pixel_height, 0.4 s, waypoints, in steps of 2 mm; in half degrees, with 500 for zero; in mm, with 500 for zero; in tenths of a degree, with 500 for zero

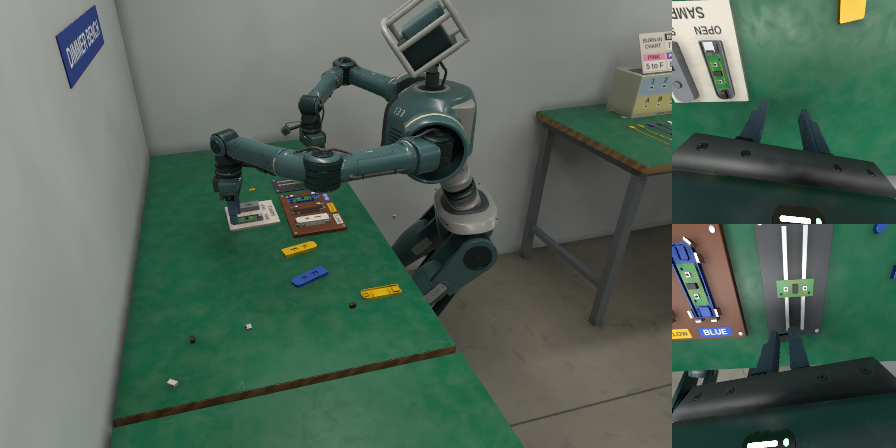R -94 688 1585, -1 100 1, -42 -2 91, 14. L -291 667 1212, 0 100 0, 5 0 -100, 43. Base. Camera 1560, -1 50 87, 100 2 0

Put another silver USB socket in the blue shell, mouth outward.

R312179432499516500494 L235214446 B500500500
